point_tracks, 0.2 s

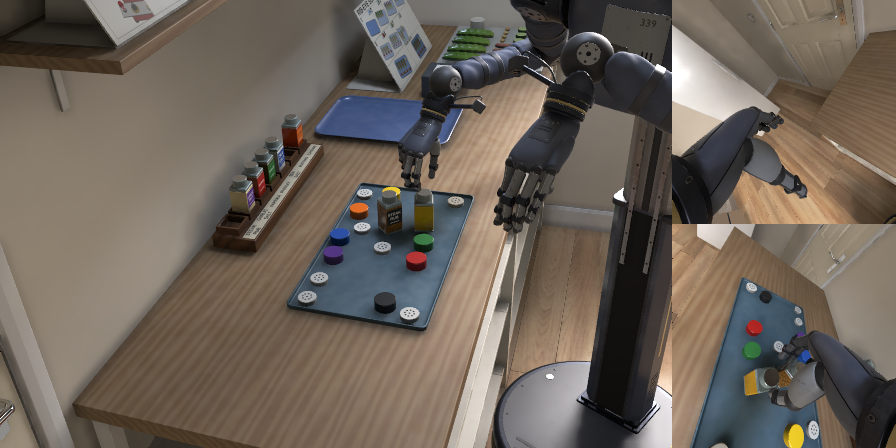R 199 -101 1763, 6 84 54, -65 44 -61, 49, tips 15 15 124, 24 79 125, 6 79 125, -10 41 66, -21 39 59. L 281 -31 1149, 7 84 54, 71 -42 56, 96, tips 15 12 123, 21 -106 124, 4 -106 125, -13 -107 122, -28 -104 102. Base. Camera 1882, -7 -84 -54
0: (422.4, 130.9, 1.698)
1: (431.2, 172.4, 1.784)
2: (413.5, 184.7, 1.742)
3: (0.015, 0.015, 0.124)
4: (0.024, 0.079, 0.125)
5: (0.006, 0.079, 0.125)
6: (-0.010, 0.041, 0.066)
7: (-0.021, 0.039, 0.059)
10: (530.5, 128.9, 1.084)
11: (546.6, 186.5, 1.181)
12: (501.5, 218.2, 1.117)
13: (0.015, 0.012, 0.123)
14: (0.021, -0.106, 0.124)
15: (0.004, -0.106, 0.125)
16: (-0.013, -0.107, 0.122)
17: (-0.028, -0.104, 0.102)
base: (0.000, 0.000, 0.000)

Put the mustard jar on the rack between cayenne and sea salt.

0: (422.6, 138.9, 1.710)
1: (431.4, 179.8, 1.795)
2: (413.9, 192.2, 1.753)
4: (0.023, 0.079, 0.125)
6: (-0.010, 0.040, 0.066)
7: (-0.021, 0.040, 0.058)
10: (530.5, 129.0, 1.084)
11: (546.6, 186.6, 1.181)
12: (501.5, 218.3, 1.116)
